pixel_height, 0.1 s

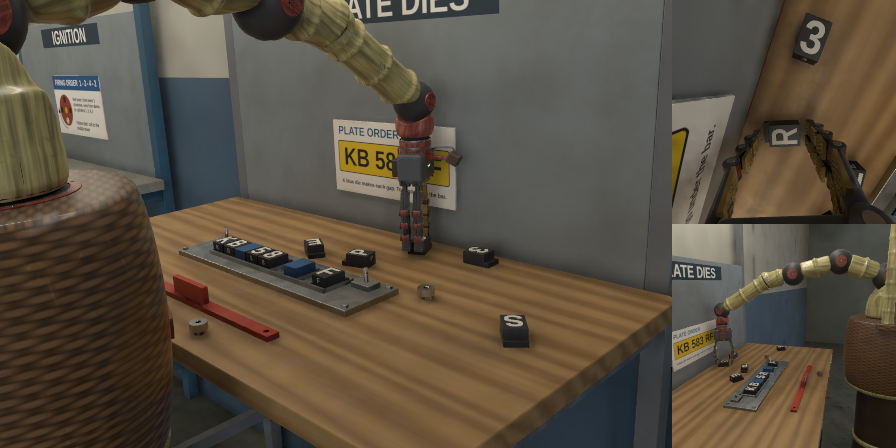R 148 408 1328, 1 100 0, -40 1 -91, 67. Base. Camera 440, -2 27 96, 100 6 0

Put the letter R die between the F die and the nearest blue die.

R418236032500500500491 B500500500
